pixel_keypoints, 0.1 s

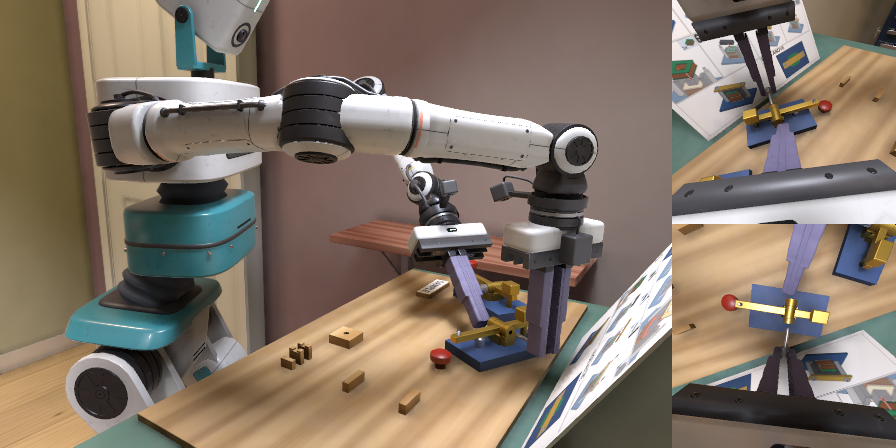R 277 160 680, 0 98 22, 90 -9 42, 14. L 220 144 782, 20 79 -58, -97 6 -26, 0. Base. Camera 359, 0 -98 -22

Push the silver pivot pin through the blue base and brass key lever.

R711547503696678507708674498 L616543498635640497649637498 B500500500
